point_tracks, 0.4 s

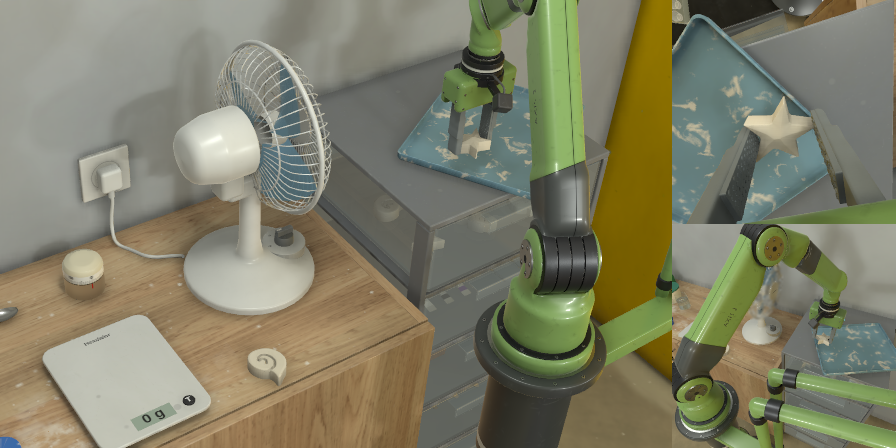R 212 -126 1778, -6 78 62, -83 31 -46, 51. Camera 1205, 5 -78 -63
0: (478.5, 78.7, 1.703)
1: (485.5, 137.6, 1.794)
2: (450.9, 150.0, 1.761)

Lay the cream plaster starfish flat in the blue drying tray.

0: (499.8, 57.0, 1.783)
1: (502.5, 115.2, 1.871)
2: (475.8, 124.7, 1.845)
